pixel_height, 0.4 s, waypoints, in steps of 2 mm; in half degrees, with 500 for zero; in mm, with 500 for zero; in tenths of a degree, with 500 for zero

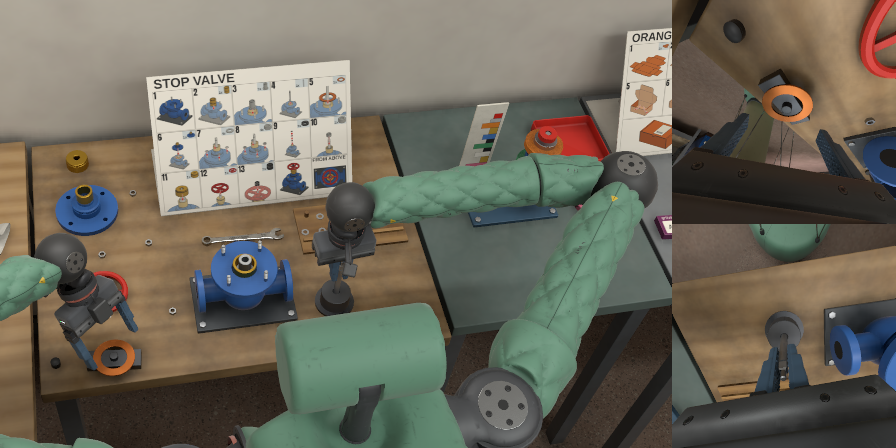R 155 1554 1084, 0 100 1, -96 0 -29, 11. L -265 1590 921, 38 88 -28, 60 0 80, 94. Base. Camera 2437, 8 79 61, 100 -10 0

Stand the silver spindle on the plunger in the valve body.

R338270445500500500489 B500500500
